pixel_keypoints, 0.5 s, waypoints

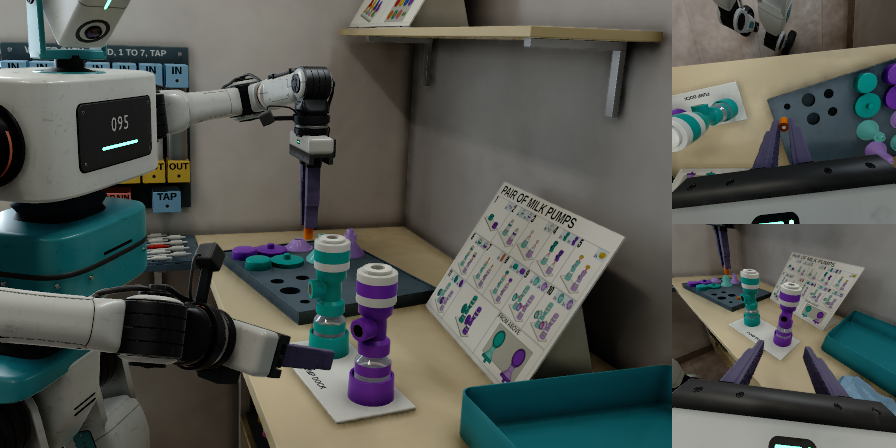R -49 160 905, 49 23 84, 83 16 -53, 73. L -52 -7 1378, -3 97 25, -33 -24 91, 16. Base. Camera 529, 3 -97 -25

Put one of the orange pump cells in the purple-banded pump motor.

R403675500432673500491702500 L492360416486459417492463419 B500500500
